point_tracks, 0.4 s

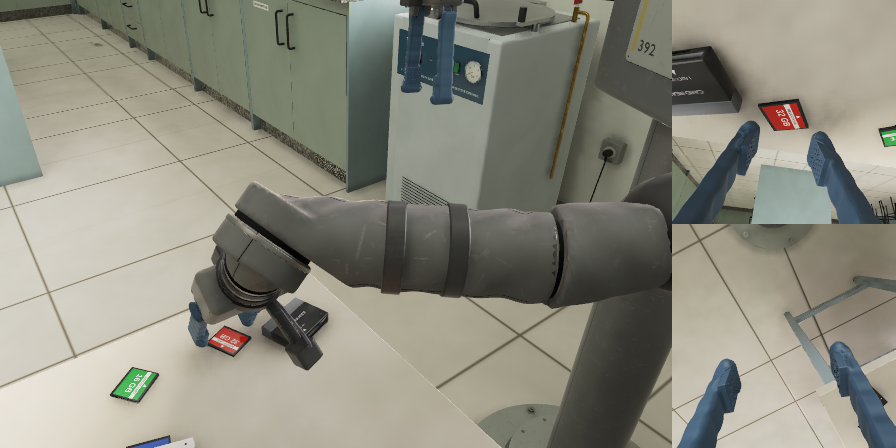R 137 -206 829, -1 92 40, 33 38 -87, 83. L -138 119 668, -34 43 83, -81 31 -49, 46. Camera 492, -1 -84 -54
0: (431.6, 1.6, 0.781)
1: (410.1, 81.6, 0.874)
2: (442.1, 93.0, 0.784)
10: (241.6, 287.4, 0.568)
11: (196.8, 331.2, 0.652)
12: (245.9, 309.8, 0.685)

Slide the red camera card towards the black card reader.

0: (418.4, 18.6, 0.807)
1: (409.0, 101.3, 0.851)
2: (416.3, 102.2, 0.824)
10: (248.5, 283.2, 0.571)
11: (197.5, 333.2, 0.646)
12: (242.7, 307.1, 0.685)
